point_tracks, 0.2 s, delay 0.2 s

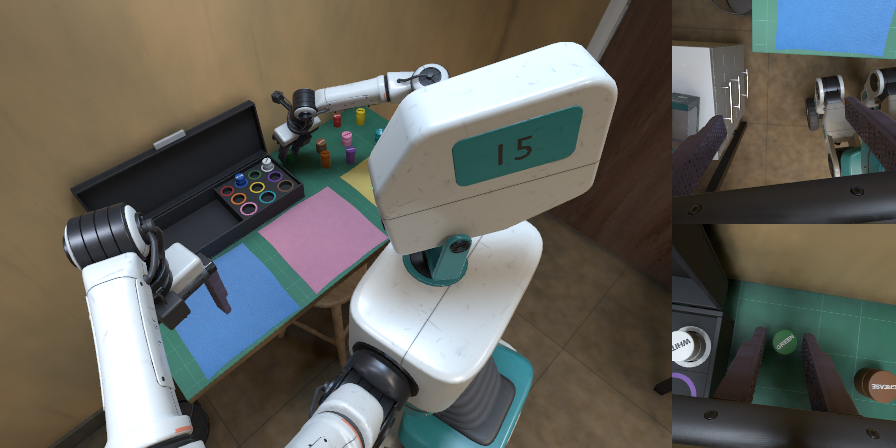R -145 -214 1224, -27 31 91, 74 -54 40, 39. L -221 174 604, 2 61 79, 60 -64 48, 128. Base. Camera 1646, -2 -61 -79
0: (294.4, 132.5, 1.115)
1: (279.9, 157.4, 1.213)
2: (295.0, 148.3, 1.236)
10: (158.8, 301.9, 0.509)
11: (223.9, 302.3, 0.639)
12: (147.2, 379.0, 0.568)
base: (0.000, 0.000, 0.000)

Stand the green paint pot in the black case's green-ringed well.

0: (294.4, 132.4, 1.115)
1: (282.5, 155.8, 1.217)
2: (292.5, 149.9, 1.232)
